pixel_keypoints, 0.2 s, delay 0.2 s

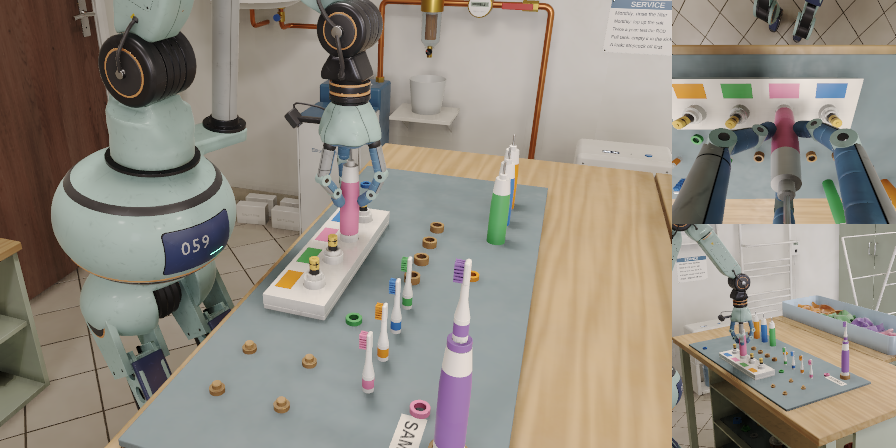R 20 -44 966, 0 90 44, 77 -28 58, 24, tips 0 -18 146, 18 10 146, -18 10 146. Base. Camera 486, 0 -90 -43

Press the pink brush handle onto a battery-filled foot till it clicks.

R513328493497450488526435498t500489500i509505500m492505500
